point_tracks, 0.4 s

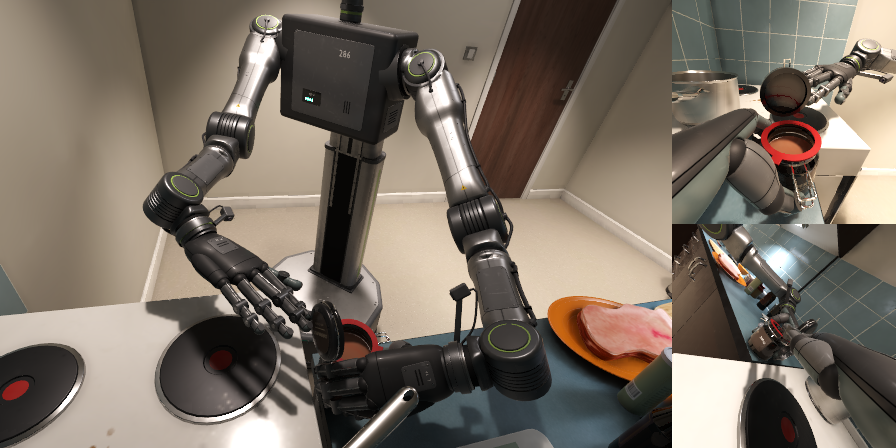R -141 166 567, 13 97 19, 85 -2 -53, 33, tips 66 123 88, 32 166 121, 5 183 121, -21 169 121, -47 144 105. L 23 230 552, -50 30 81, 83 -7 55, 81, tips 19 -8 149, 25 -108 149, 5 -106 149, -15 -103 145, -32 -101 131. Camera 1431, 12 -82 -56
0: (237.9, 253.5, 0.545)
1: (240.3, 319.6, 0.581)
2: (262.9, 324.0, 0.553)
3: (0.066, 0.123, 0.088)
4: (0.032, 0.166, 0.121)
5: (0.005, 0.183, 0.121)
6: (-0.021, 0.169, 0.121)
7: (-0.047, 0.144, 0.105)
10: (396.5, 366.9, 0.455)
11: (372.6, 354.5, 0.580)
12: (322.4, 373.2, 0.525)
13: (0.019, -0.008, 0.149)
14: (0.025, -0.108, 0.149)
15: (0.005, -0.106, 0.149)
16: (-0.015, -0.103, 0.145)
17: (-0.032, -0.101, 0.131)

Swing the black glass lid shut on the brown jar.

0: (243.0, 250.2, 0.543)
1: (244.6, 316.5, 0.580)
2: (268.5, 321.0, 0.551)
3: (0.066, 0.124, 0.088)
4: (0.032, 0.173, 0.111)
5: (0.005, 0.182, 0.121)
6: (-0.021, 0.172, 0.116)
7: (-0.047, 0.146, 0.101)
10: (396.2, 366.5, 0.455)
11: (369.2, 355.5, 0.576)
12: (326.3, 371.2, 0.529)
13: (0.020, -0.024, 0.147)
14: (0.025, -0.096, 0.149)
15: (0.005, -0.103, 0.149)
17: (-0.033, -0.105, 0.130)
